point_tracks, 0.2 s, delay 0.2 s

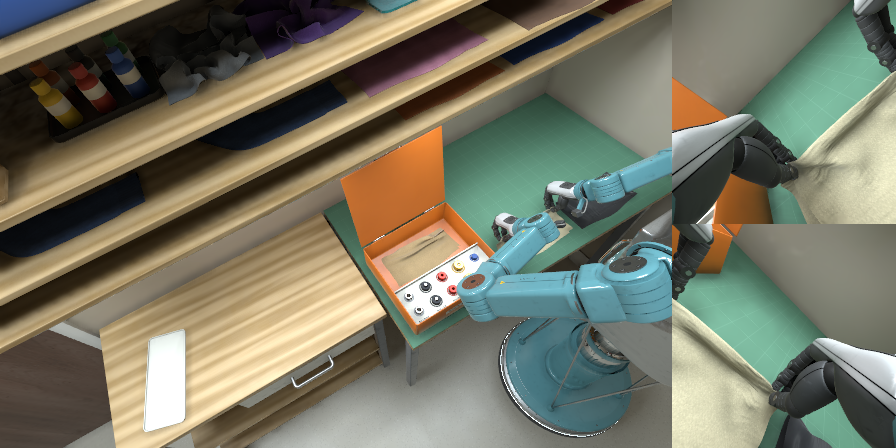R 714 -58 1254, 16 54 83, -49 -69 54, 0, tips 15 34 124, 21 49 125, 4 48 126. L 543 40 1225, 16 55 82, 48 68 -55, 0, tips 15 -38 125, 23 -49 125, 4 -49 126. Base. Camera 1178, -16 -54 -83
0: (561.9, 182.9, 1.155)
1: (552.0, 207.4, 1.249)
2: (547.2, 203.5, 1.260)
3: (0.015, 0.034, 0.124)
4: (0.021, 0.049, 0.125)
5: (0.004, 0.048, 0.126)
10: (510.2, 214.6, 1.126)
11: (504.4, 237.6, 1.219)
12: (500.0, 233.3, 1.230)
13: (0.015, -0.038, 0.125)
14: (0.023, -0.049, 0.125)
15: (0.004, -0.049, 0.126)
base: (0.000, 0.000, 0.000)

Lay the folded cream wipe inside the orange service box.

0: (563.0, 182.4, 1.150)
1: (552.9, 207.0, 1.244)
2: (548.1, 203.0, 1.255)
3: (0.017, 0.047, 0.120)
4: (0.020, 0.042, 0.122)
5: (0.004, 0.043, 0.123)
10: (510.9, 213.9, 1.121)
11: (504.9, 237.1, 1.215)
12: (500.5, 232.7, 1.226)
13: (0.016, -0.054, 0.119)
14: (0.020, -0.038, 0.121)
15: (0.005, -0.042, 0.123)
